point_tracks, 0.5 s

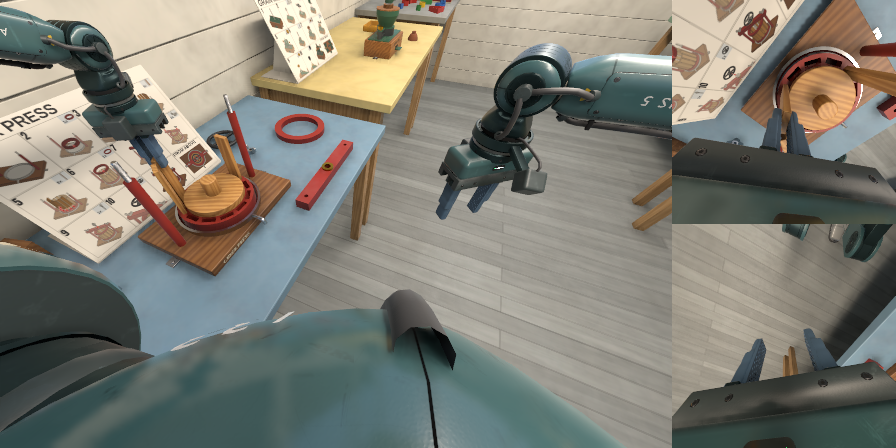R 219 -29 438, -1 63 77, -97 20 -17, 54. L -387 -136 533, 1 63 78, 99 -9 6, 9. Base. Head 14 51. Camera 1220, 0 -63 -77
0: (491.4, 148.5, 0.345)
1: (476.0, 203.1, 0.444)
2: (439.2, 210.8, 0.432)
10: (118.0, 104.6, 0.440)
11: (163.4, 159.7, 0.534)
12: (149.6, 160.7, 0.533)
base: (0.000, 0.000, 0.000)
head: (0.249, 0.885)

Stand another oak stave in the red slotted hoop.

0: (491.1, 148.4, 0.346)
1: (475.8, 203.0, 0.445)
2: (439.0, 210.8, 0.432)
10: (114.6, 99.9, 0.434)
11: (165.3, 156.3, 0.528)
12: (142.7, 157.8, 0.526)
head: (0.247, 0.885)
